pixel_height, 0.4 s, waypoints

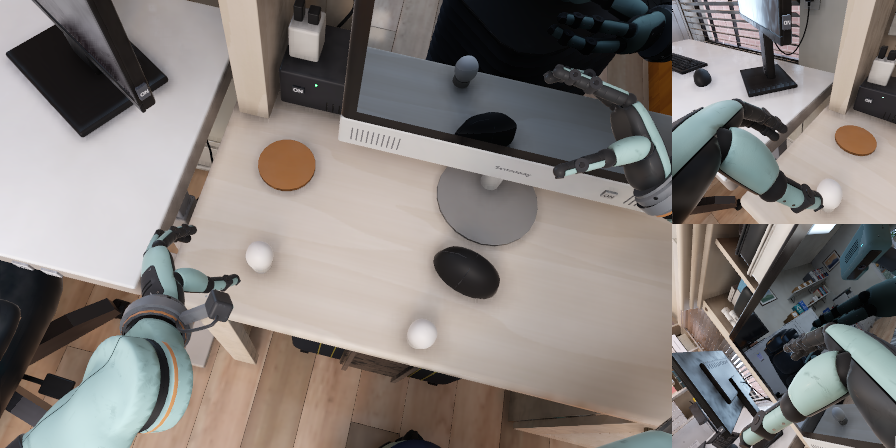R 245 399 284, -100 -5 2, 3 -24 97, 81, tips 13 -10 103, 18 89 104, 3 90 105. L -117 572 198, 48 74 47, 71 -1 -71, 70, tips 13 2 105, 18 -80 105, 3 -81 105. Camera 743, 5 92 39, 100 -6 0

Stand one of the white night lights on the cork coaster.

R561121344500500500500 L228255122500520502500t500500500i500500500m500500500
